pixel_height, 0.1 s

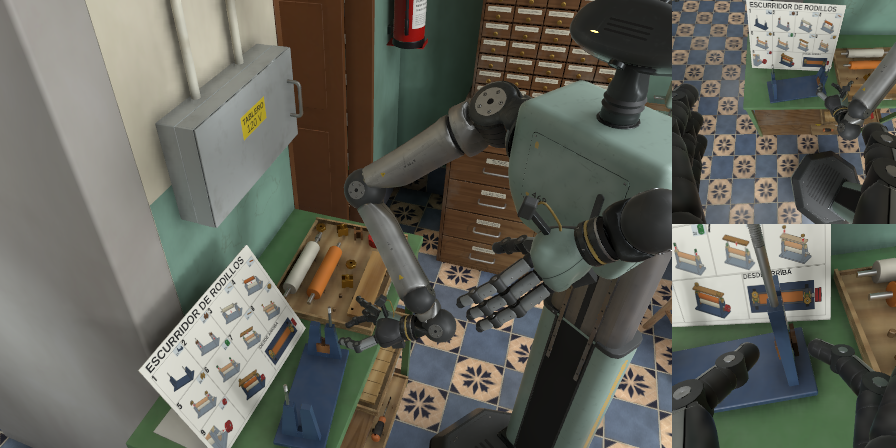R -6 1074 890, -90 37 25, 30 9 95, 39, tips 0 -30 145, 23 100 131, 0 27 147, -23 101 131. L 204 574 571, -67 68 31, 44 2 90, 126, tips 0 76 145, 23 -74 147, 0 -74 147, -23 -74 147. Base. Camera 1195, -2 63 77, 100 3 0

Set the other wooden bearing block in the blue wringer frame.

R348325135473512499499t500501500i500503497m500500500r500503498 L489277621500500500500 B500500500
